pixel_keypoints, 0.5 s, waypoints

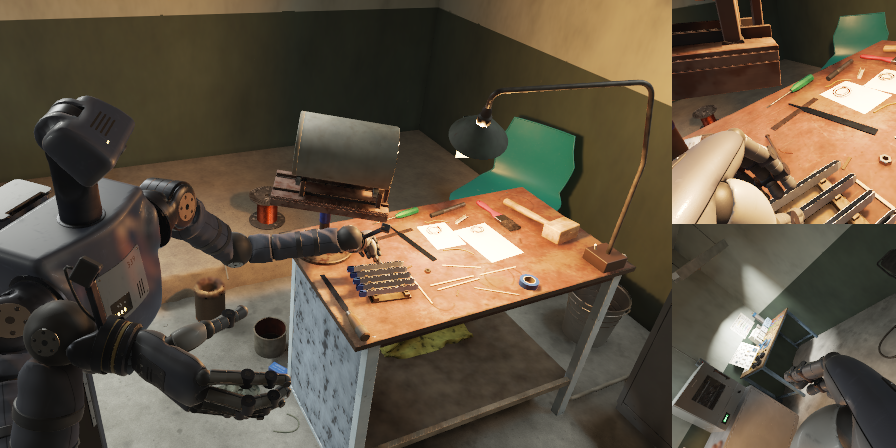R -91 143 681, 85 -14 52, 49 58 -65, 96, tips 15 -12 123, 21 106 124, 4 106 125, -13 107 122, -28 104 102. L 127 101 1793, 42 69 60, 4 64 -77, 16, tips 15 -32 124, 21 -63 125, 4 -62 125, -12 -64 122, -28 -66 109. Base. Camera 1135, 7 -84 -54

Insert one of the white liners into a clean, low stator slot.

R318724499 L524492528539541523534529528t500500500i500500500m500500500r500500500l500500500 B500500500
